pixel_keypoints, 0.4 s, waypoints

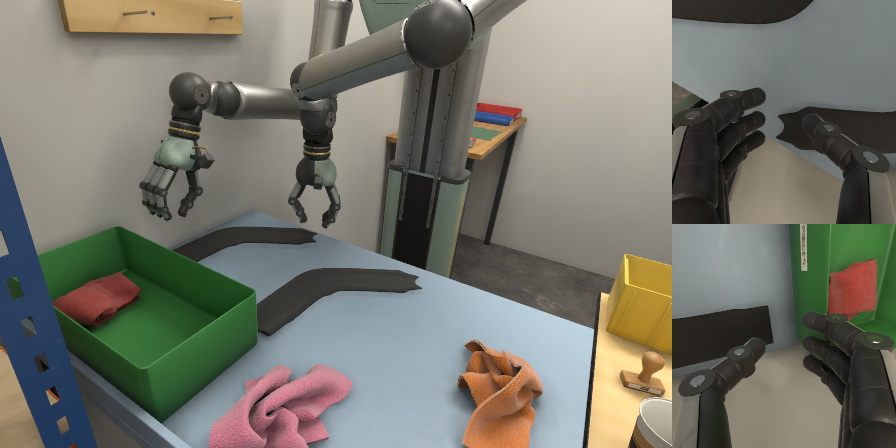R -334 -31 835, -22 96 17, -51 4 -86, 34, tips 0 -27 145, 23 25 147, 0 25 147, -23 25 147. L -50 -17 966, -5 90 44, -100 -4 -3, 34, tips 0 27 145, 23 -25 147, 0 -25 146, -23 -25 147. Base. Camera 506, 5 -90 -44

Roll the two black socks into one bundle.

R347390497349477500324477494t500500500i500500500m500500500r500500500 L481416498466488498491489498t500500500i500500500m500500500r500500500 B482480500
